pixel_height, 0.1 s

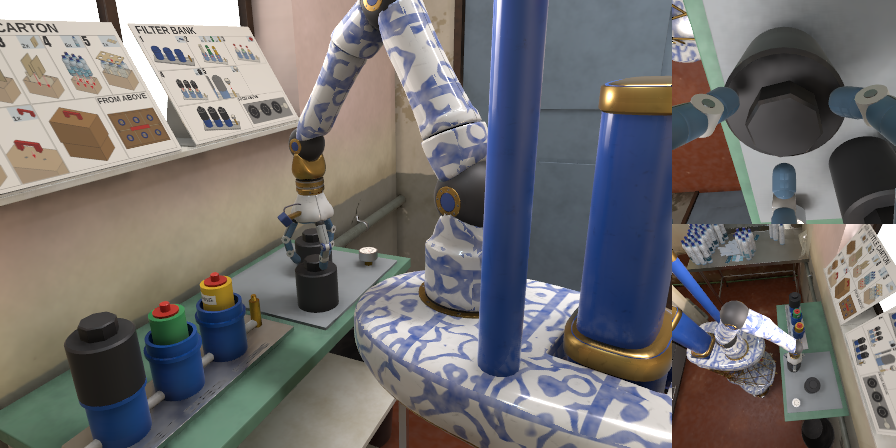R -68 420 1008, 0 100 1, -43 0 90, 66, tips 0 -41 146, 35 20 146, -35 20 146. Base. Camera 541, -2 32 95, 100 5 0

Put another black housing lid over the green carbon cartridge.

R315259114500499500501t500499500i500500500m500500500 B500500500
